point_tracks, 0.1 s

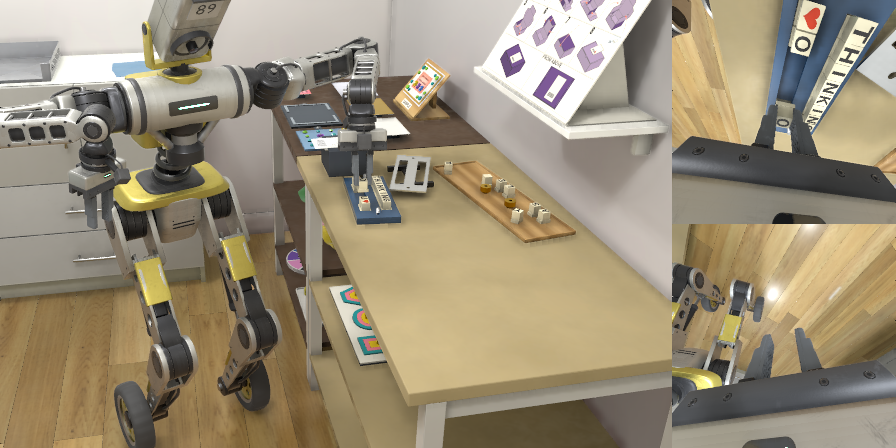R -480 -12 1575, -12 86 50, -49 38 -78, 30. L 64 -105 1852, 2 98 20, 99 -4 11, 19. Base. Camera 792, 1 -90 -44
0: (97.0, 164.4, 1.515)
1: (107.6, 212.8, 1.594)
2: (89.6, 222.0, 1.556)
10: (361.1, 128.6, 1.828)
11: (369.6, 178.8, 1.854)
12: (353.6, 179.3, 1.850)
base: (0.000, 0.000, 0.000)

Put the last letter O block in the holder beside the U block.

10: (361.4, 131.8, 1.832)
11: (368.1, 181.9, 1.857)
12: (355.8, 182.3, 1.854)
